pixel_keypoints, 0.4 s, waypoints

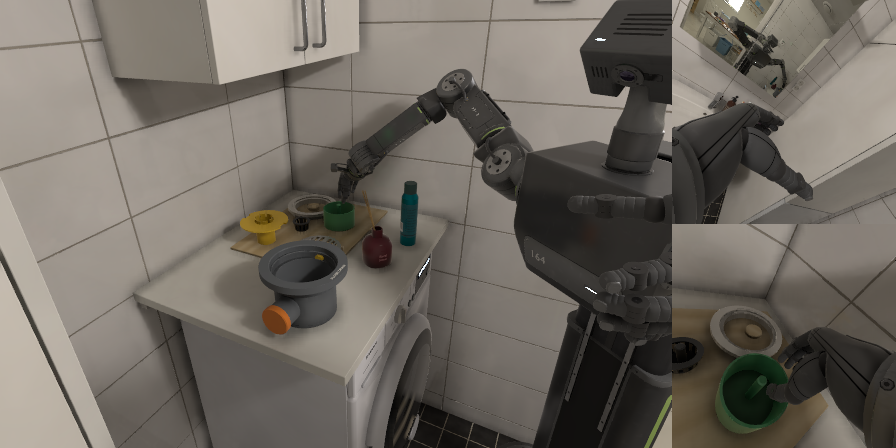R 21 -87 1334, -18 85 49, -14 -51 85, 32, tips 12 17 104, 18 62 105, 3 61 105, -10 62 102, -23 64 92. L 175 11 282, -95 1 32, 27 -53 81, 81, tips 13 10 103, 18 -89 104, 3 -89 105, -11 -90 102, -24 -88 86. Base. Camera 1538, -3 -89 -46

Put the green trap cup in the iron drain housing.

R509410495503467498500458492t500500501i500500500r500500500l500500500 L915526501743469501778597501 B500500500
